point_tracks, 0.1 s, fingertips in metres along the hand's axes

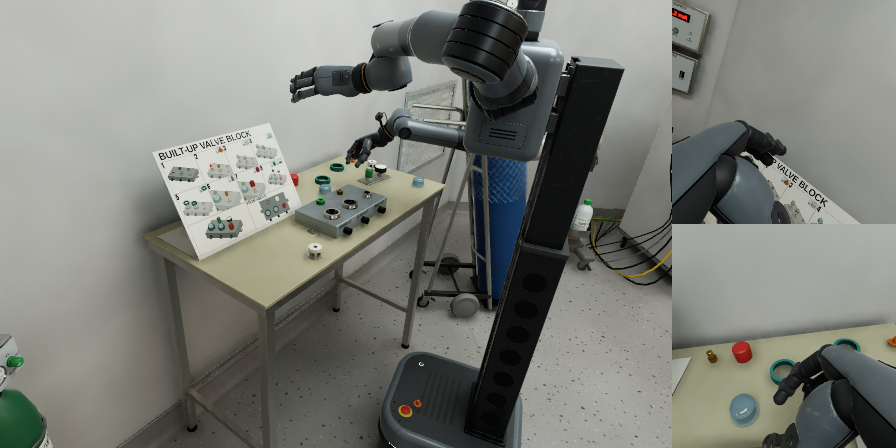R 65 -219 1548, -49 87 -5, -53 -25 81, 17, tips 17 23 124, 26 69 125, 6 44 75, -13 40 67. L -44 -334 1064, -35 3 94, 94 -1 35, 96, tips 17 13 122, 29 -106 123, 6 -107 125, -18 -107 121. Base. Camera 1493, 5 -88 -47
0: (369.2, 132.7, 1.553)
1: (356.0, 162.5, 1.533)
2: (350.2, 161.0, 1.563)
3 thumb: (0.017, 0.023, 0.124)
4 index: (0.026, 0.069, 0.125)
5 middle: (0.006, 0.044, 0.075)
6 ring: (-0.013, 0.040, 0.067)
10: (334.3, 69.3, 0.952)
11: (339.1, 89.3, 1.084)
12: (294.2, 84.4, 1.043)
13 thumb: (0.017, 0.013, 0.122)
14 index: (0.029, -0.106, 0.123)
15 middle: (0.006, -0.107, 0.125)
16 ring: (-0.018, -0.107, 0.121)
base: (0.000, 0.000, 0.000)

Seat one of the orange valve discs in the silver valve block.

0: (372.1, 131.9, 1.596)
1: (357.1, 160.2, 1.581)
2: (352.3, 158.7, 1.612)
3 thumb: (0.017, 0.024, 0.123)
4 index: (0.025, 0.069, 0.125)
10: (334.2, 69.1, 0.951)
11: (339.0, 89.2, 1.084)
12: (294.1, 84.2, 1.043)
